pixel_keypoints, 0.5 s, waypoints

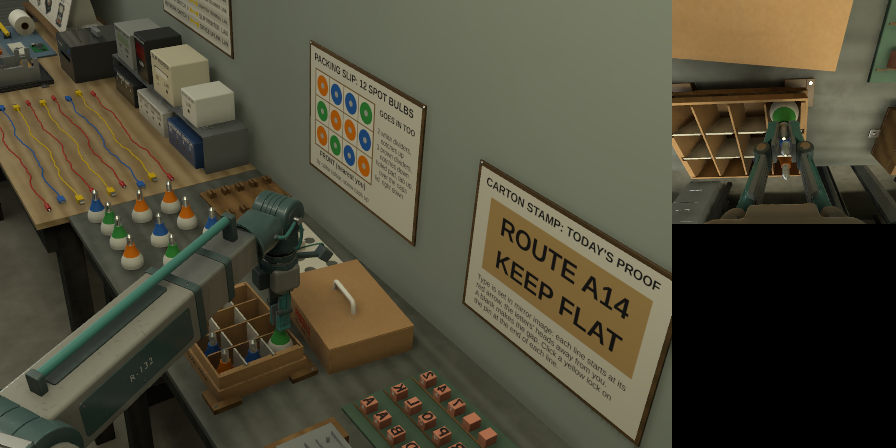R -104 177 1506, -2 85 52, 53 45 -72, 12. Base. Camera 1868, 2 -85 -52

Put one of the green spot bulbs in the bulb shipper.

R442583511437650514450670507 B500500500
